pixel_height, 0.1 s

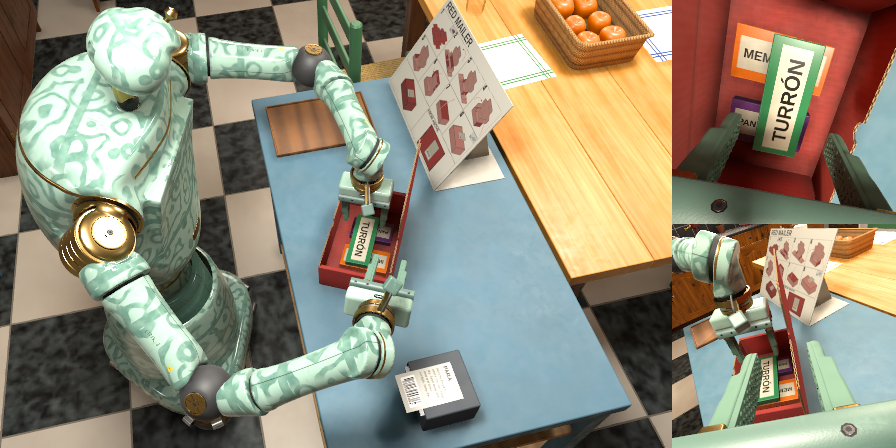R 91 941 575, 24 27 93, 97 1 -25, 40. L 58 1107 802, 0 100 -4, -97 1 23, 72. Base. Camera 1213, 0 82 58, 100 1 0

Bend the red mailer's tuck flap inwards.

R388264272500500500500 L368191140483494503500 B500500500
